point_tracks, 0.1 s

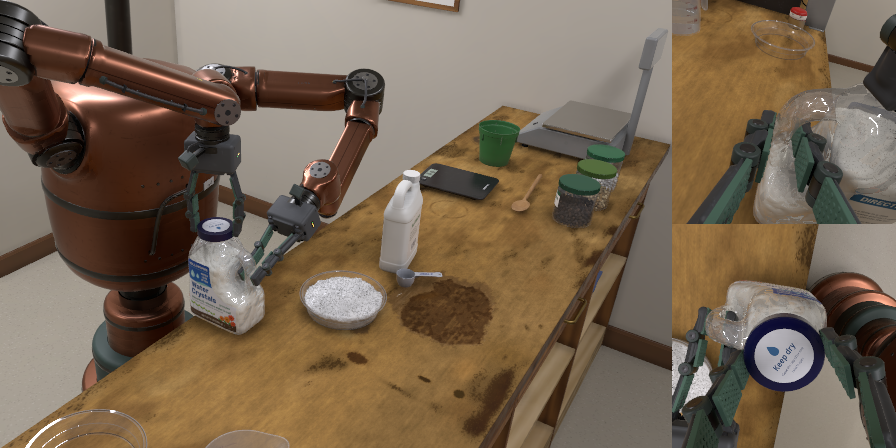R -238 -2 1366, -5 88 48, -99 -11 10, 72. L -166 96 1375, -51 71 -48, -84 -29 47, 20. Camera 881, 5 -88 -48
0: (212.8, 166.7, 1.308)
1: (237.6, 224.7, 1.361)
2: (192.4, 219.5, 1.371)
10: (284.8, 227.9, 1.432)
11: (244.2, 267.8, 1.384)
12: (259.8, 274.2, 1.365)

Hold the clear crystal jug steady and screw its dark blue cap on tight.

0: (213.6, 167.7, 1.310)
1: (229.5, 230.5, 1.343)
2: (202.5, 215.6, 1.391)
10: (284.9, 227.8, 1.432)
11: (248.2, 269.3, 1.379)
12: (256.2, 272.6, 1.370)
